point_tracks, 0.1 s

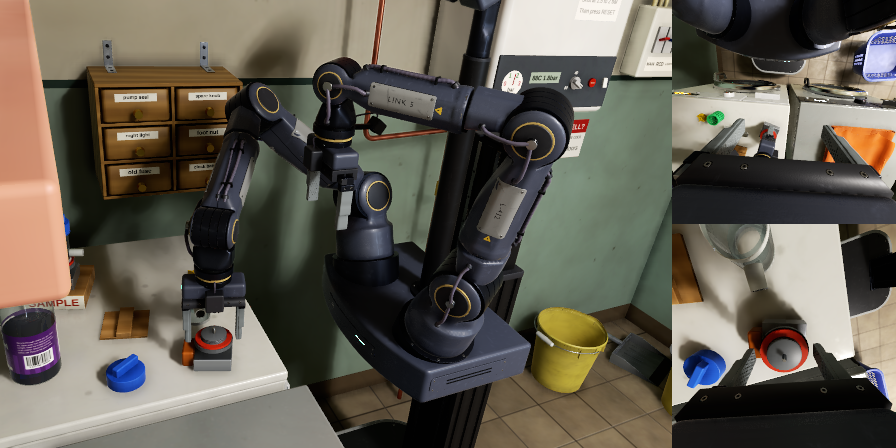R -232 206 1114, -10 89 45, 97 -1 24, 82. L -17 -29 1037, -10 89 44, 43 44 -79, 110. Base. Camera 765, 10 -89 -44
0: (212.9, 278.1, 1.061)
1: (184.8, 333.4, 1.102)
2: (239.7, 330.3, 1.126)
10: (331.6, 141.8, 0.984)
11: (341.4, 222.8, 0.986)
12: (310.5, 191.9, 1.088)
base: (0.000, 0.000, 0.000)

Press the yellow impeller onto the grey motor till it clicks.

0: (212.0, 270.8, 1.063)
1: (184.1, 326.1, 1.105)
2: (238.9, 323.4, 1.128)
10: (331.8, 141.8, 0.984)
11: (341.5, 222.7, 0.986)
12: (310.6, 191.9, 1.088)
